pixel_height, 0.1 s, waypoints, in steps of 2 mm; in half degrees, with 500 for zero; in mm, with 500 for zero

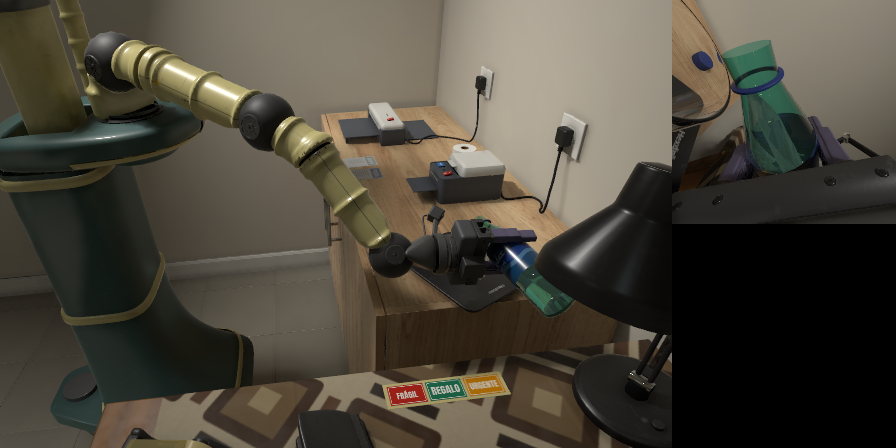R 299 449 622, 100 4 6, 5 -99 -13, 59. Camera 1377, -2 52 85, 100 4 0

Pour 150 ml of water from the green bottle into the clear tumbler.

R521248466494500498493
